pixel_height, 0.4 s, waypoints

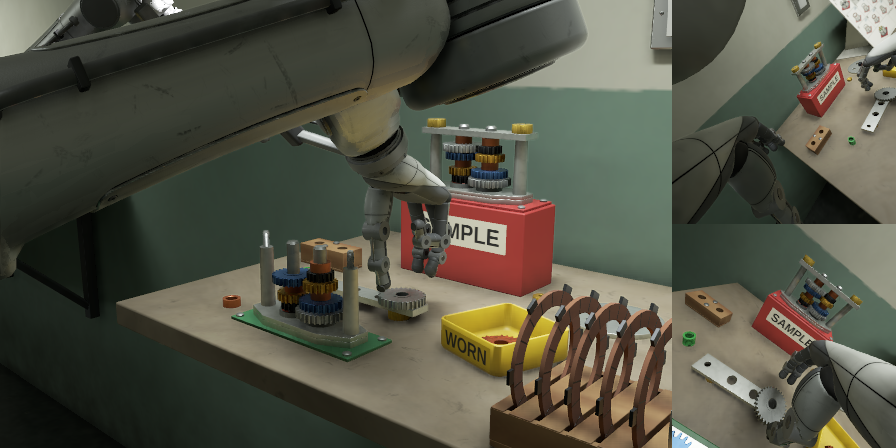R 74 245 819, 0 100 0, 70 0 72, 63, tips 12 12 134, 26 90 135, 7 91 136, -11 43 71. L -166 114 1059, 0 100 0, -92 0 -39, 104, tips 9 10 133, 25 -112 135, 6 -113 135, -11 -113 131. Camera 303, 0 23 97, 100 1 0

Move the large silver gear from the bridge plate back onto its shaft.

R401286037500500500499t500501500i500499500m500499500r500500500 L219134189500500500500
